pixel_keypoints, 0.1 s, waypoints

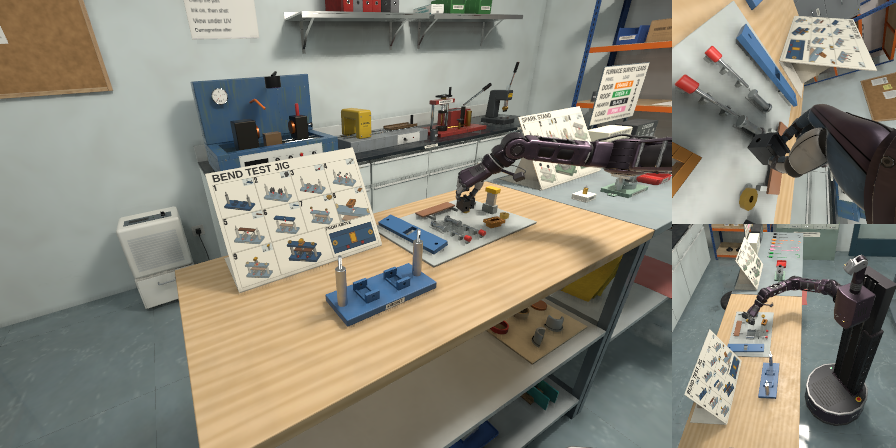R 403 -83 1011, 0 64 76, -99 12 -10, 9, tips 13 24 105, 13 56 105, 5 37 54, -8 34 49, -18 34 45. Base. Camera 472, -6 -90 -43

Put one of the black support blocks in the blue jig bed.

R629416483621462483615462484t501514496i501488496m500501499r500501499l500500499 B500500500
